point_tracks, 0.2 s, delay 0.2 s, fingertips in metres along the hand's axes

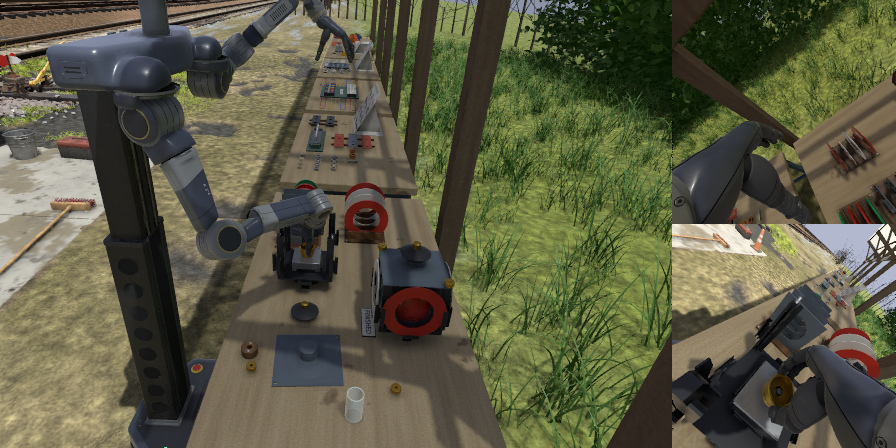R -91 71 1372, -5 87 49, -14 -49 86, 41, tips 15 18 124, 24 74 125, 6 73 125, -10 43 56, -22 42 51. L -7 -590 1524, -5 87 48, -100 -5 0, 96, tips 15 12 123, 21 -106 124, 4 -106 125, -13 -107 122, -28 -104 102. Base. Camera 841, 5 -87 -48
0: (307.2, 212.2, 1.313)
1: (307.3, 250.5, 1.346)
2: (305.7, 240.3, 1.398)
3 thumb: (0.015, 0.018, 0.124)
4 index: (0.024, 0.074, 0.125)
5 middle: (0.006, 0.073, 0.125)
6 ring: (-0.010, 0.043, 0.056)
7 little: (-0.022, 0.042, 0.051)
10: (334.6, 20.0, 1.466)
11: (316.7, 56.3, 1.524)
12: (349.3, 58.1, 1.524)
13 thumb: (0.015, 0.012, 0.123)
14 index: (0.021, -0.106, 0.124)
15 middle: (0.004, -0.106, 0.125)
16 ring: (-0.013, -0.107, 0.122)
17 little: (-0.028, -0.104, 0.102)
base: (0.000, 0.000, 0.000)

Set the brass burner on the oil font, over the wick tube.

0: (307.1, 212.3, 1.314)
1: (302.6, 248.7, 1.354)
2: (310.1, 242.3, 1.390)
3 thumb: (0.017, 0.046, 0.117)
4 index: (0.022, 0.059, 0.122)
5 middle: (0.006, 0.061, 0.122)
6 ring: (-0.010, 0.044, 0.056)
10: (334.6, 19.9, 1.466)
11: (316.7, 56.3, 1.524)
12: (349.3, 58.0, 1.524)
